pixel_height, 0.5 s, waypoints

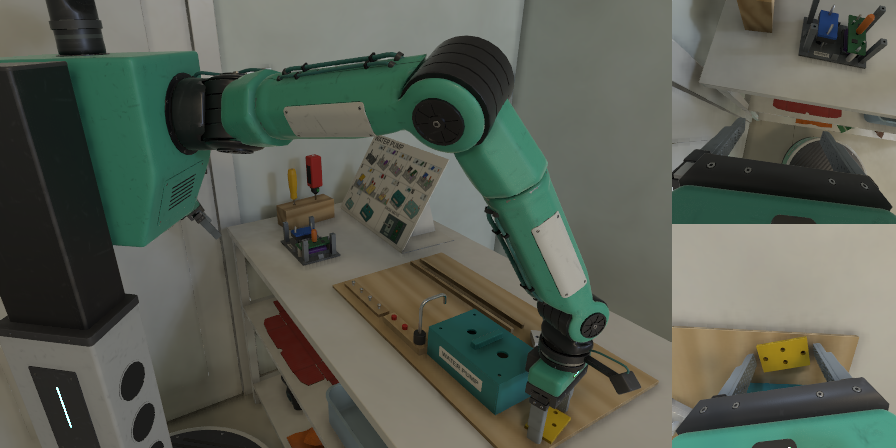R 329 588 541, 0 100 -1, -75 -1 -66, 84. L -379 514 1191, 46 85 24, 46 0 -89, 110. Base. Camera 610, -1 40 92, 100 3 0

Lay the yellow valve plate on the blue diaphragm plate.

R548417022500500500477 L210226096498500500500 B500500500
